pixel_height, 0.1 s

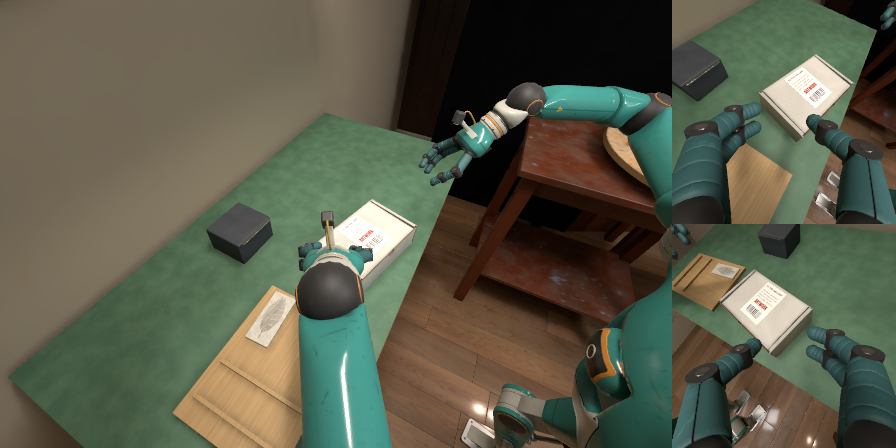R 241 442 592, -70 70 -14, -7 13 99, 50, tips 0 -34 146, 12 34 147, -12 33 146. L 8 444 348, 4 65 76, 100 -8 2, 50, tips 0 34 146, 12 -33 147, -12 -34 147. Base. Camera 641, 2 73 69, 100 -2 0

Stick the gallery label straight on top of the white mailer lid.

R431171200501498500501t500500500i500500500m500500500 L334251198t500500500i500500500m500500500 B500500500
